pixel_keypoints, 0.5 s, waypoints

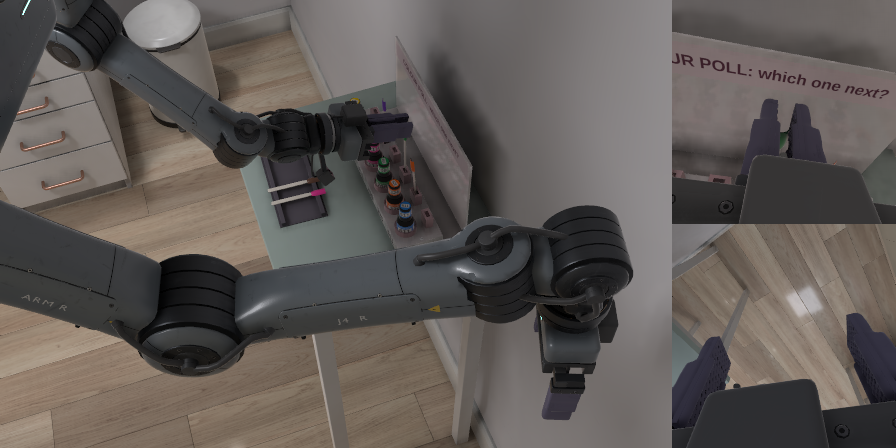R 234 153 880, 7 61 79, -7 79 -60, 94. L 113 -167 1383, 94 -13 32, 30 75 -59, 12. Base. Camera 1162, -7 -61 -79

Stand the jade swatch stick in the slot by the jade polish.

L499370508567369509562353506
